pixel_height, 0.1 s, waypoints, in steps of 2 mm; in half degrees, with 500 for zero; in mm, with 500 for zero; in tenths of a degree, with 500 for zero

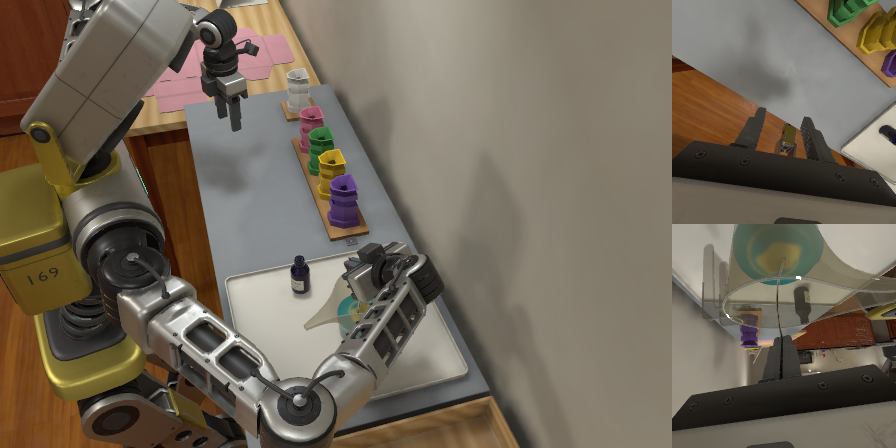R 35 795 714, -43 60 68, -80 10 -59, 1. L -229 753 1103, -1 100 1, 60 1 -80, 50. Base. Camera 1806, 0 70 72, 100 -1 0

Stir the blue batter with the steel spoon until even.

R355264508507501502499 L228117527500500500500 B499500500
